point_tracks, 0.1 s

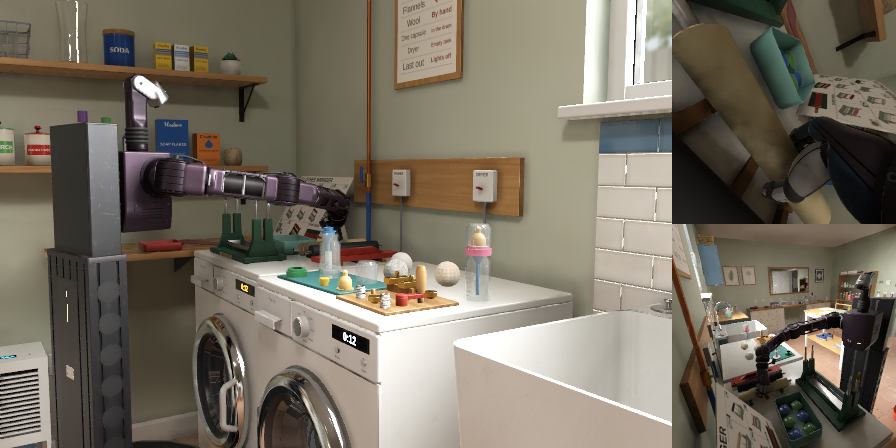R 6 84 2130, 32 91 27, -50 -8 86, 37, tips 13 11 105, 18 59 106, 3 62 106, -11 64 102, -24 59 92. Base. Camera 1157, 0 -100 -9
0: (325.2, 215.7, 2.097)
1: (341.0, 248.5, 2.106)
2: (332.6, 246.6, 2.155)
3: (0.013, 0.011, 0.105)
4: (0.018, 0.059, 0.106)
5: (0.003, 0.062, 0.106)
6: (-0.011, 0.064, 0.102)
7: (-0.024, 0.059, 0.092)
base: (0.000, 0.000, 0.000)

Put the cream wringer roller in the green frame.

0: (325.4, 215.7, 2.096)
1: (339.6, 248.2, 2.113)
2: (334.2, 247.0, 2.145)
3: (0.016, 0.048, 0.092)
4: (0.017, 0.042, 0.100)
5: (0.003, 0.051, 0.102)
6: (-0.011, 0.060, 0.102)
7: (-0.023, 0.057, 0.092)
base: (0.000, 0.000, -0.001)
